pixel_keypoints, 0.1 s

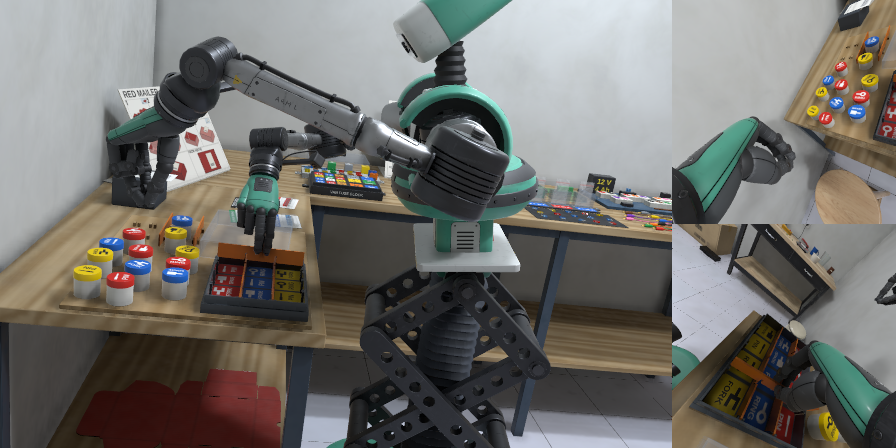R -142 45 1285, -14 96 23, 6 24 -97, 0, tips 15 38 124, 24 51 125, 6 52 125, -11 42 56, -22 42 51. L -259 -38 911, -14 95 28, 85 26 -46, 0, tips 16 -42 124, 24 -51 125, 7 -51 125, -10 -41 60, -22 -40 54. Camera 1298, 13 -95 -28

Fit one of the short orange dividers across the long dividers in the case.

R433444501426532500426537500t501514495i498493497m499493496r500500500l501499501 Lt501497499i499502499m499502499r500500499l501500500
